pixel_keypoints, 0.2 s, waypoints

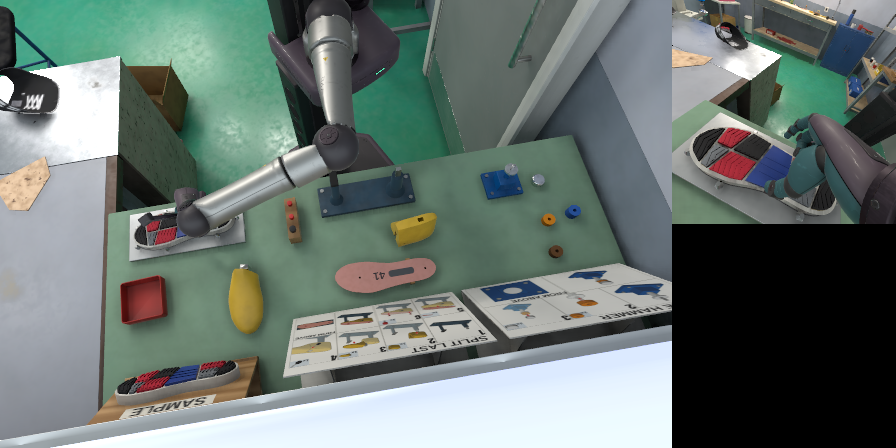R -412 -25 1177, -29 41 86, -22 -91 36, 50, tips 15 3 125, 15 91 125, 7 44 69, -10 41 60, -22 40 55. Base. Camera 1999, -6 -35 -93

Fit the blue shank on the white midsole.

R352427490348485477340448480t500499500i500499500m500500503r500498504l501499504 B500500500
